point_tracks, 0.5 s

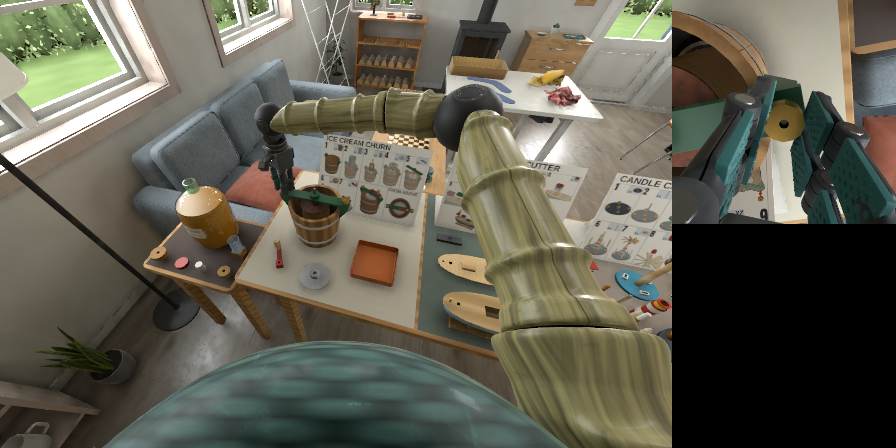R -177 -132 857, 0 66 75, -72 -52 46, 24. Base. Head 1 49. Camera 1535, 0 -66 -75
0: (277.3, 154.1, 0.767)
1: (287.5, 187.3, 0.847)
2: (279.5, 181.5, 0.867)
base: (0.000, 0.000, 0.000)
head: (0.019, 0.854)

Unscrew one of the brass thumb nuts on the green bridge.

0: (277.0, 153.9, 0.766)
1: (286.1, 183.7, 0.858)
2: (280.2, 184.7, 0.855)
